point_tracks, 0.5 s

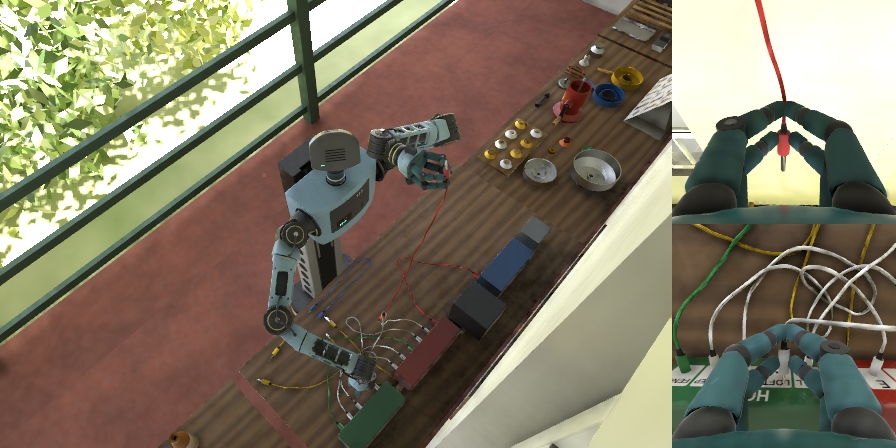R 85 558 1668, 0 49 87, 68 -64 36, 0, tips 19 -3 132, 19 7 134, -19 11 131, -19 -11 131. L 276 -116 1212, 70 48 -53, 70 -62 35, 0, tips 19 5 130, 19 -5 131, -19 -12 131, -19 12 131. Base. Camera 2594, -5 -53 -85
0: (361.0, 374.5, 1.563)
1: (357.4, 383.9, 1.664)
2: (361.1, 379.6, 1.671)
3: (0.019, -0.003, 0.132)
4: (0.019, 0.007, 0.134)
5: (-0.019, 0.011, 0.131)
6: (-0.019, -0.011, 0.131)
10: (406.6, 158.3, 1.275)
11: (445.5, 175.4, 1.216)
12: (440.7, 180.0, 1.209)
13: (0.019, 0.005, 0.130)
14: (0.019, -0.005, 0.131)
15: (-0.019, -0.012, 0.131)
16: (-0.019, 0.012, 0.131)
base: (0.000, 0.000, 0.000)

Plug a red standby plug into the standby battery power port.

0: (381.2, 355.7, 1.505)
1: (375.9, 366.2, 1.607)
2: (380.1, 362.2, 1.614)
3: (0.019, 0.018, 0.120)
4: (0.019, -0.027, 0.112)
5: (-0.019, -0.015, 0.116)
6: (-0.019, 0.015, 0.116)
10: (411.0, 152.7, 1.288)
11: (449.8, 169.4, 1.228)
12: (445.1, 173.9, 1.221)
13: (0.019, -0.013, 0.119)
14: (0.019, 0.024, 0.110)
15: (-0.019, 0.019, 0.112)
16: (-0.019, -0.020, 0.112)
